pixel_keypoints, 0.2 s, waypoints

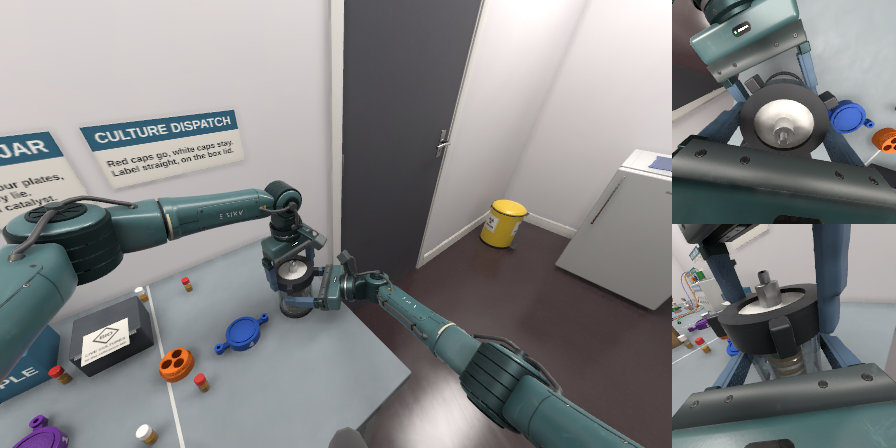R -104 159 645, -98 2 18, 14 -56 82, 87. L -106 121 620, 1 82 57, -69 41 -60, 101. Base. Head 2 34. Camera 566, 0 -83 -56

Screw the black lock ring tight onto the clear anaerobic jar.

R505592501454613505464570496 L451516504433585530478564477 B500500500
